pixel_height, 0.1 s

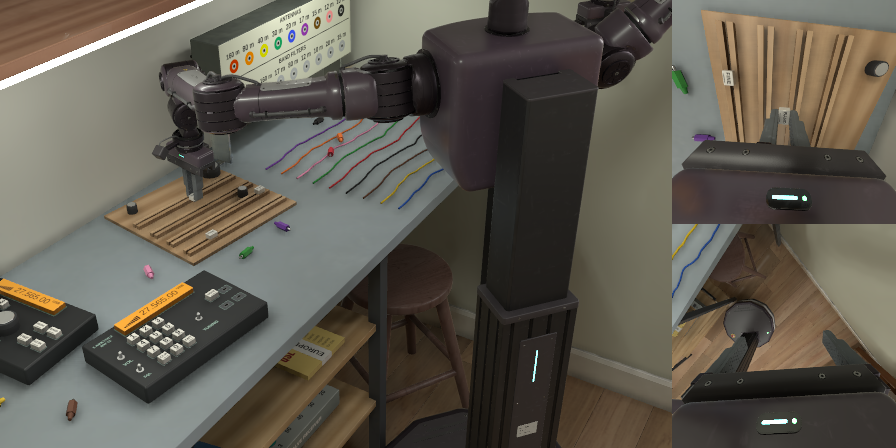R 586 709 1844, 0 100 0, 95 0 31, 110. L -349 953 1667, -2 100 3, -76 -4 65, 15. Base. Camera 1038, -1 53 85, 100 3 0

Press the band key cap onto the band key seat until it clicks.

R597053329500500500500 L196197097505500501485 B500500500
